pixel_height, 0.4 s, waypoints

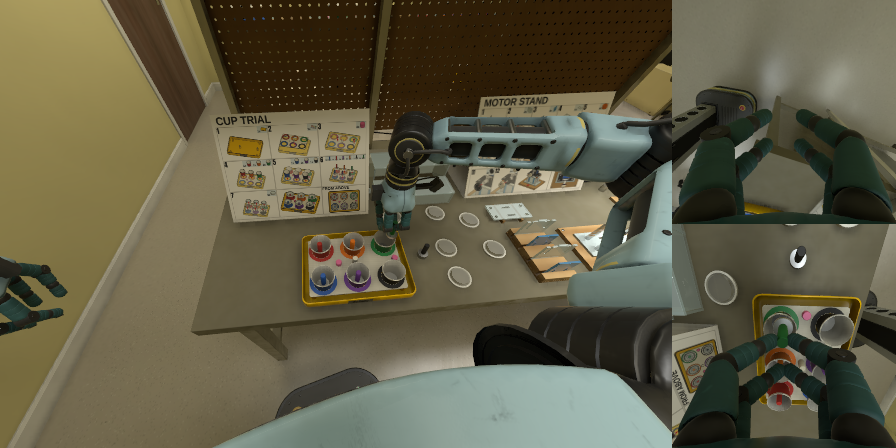R 125 432 338, 1 100 0, 14 0 -99, 7, tips 19 -13 130, 19 10 131, -19 6 128, -19 -6 128. L -509 406 133, 0 100 0, -47 0 88, 24, tips 19 20 131, 19 -20 131, -19 -20 131, -19 20 131. Base. Head -18 52. Camera 566, 0 79 61, 100 0 0

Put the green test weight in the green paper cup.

R381223129499499501493t500509496i500485493m500492496r500508496 L041305161500500500500m500500500r500500500 B500500500
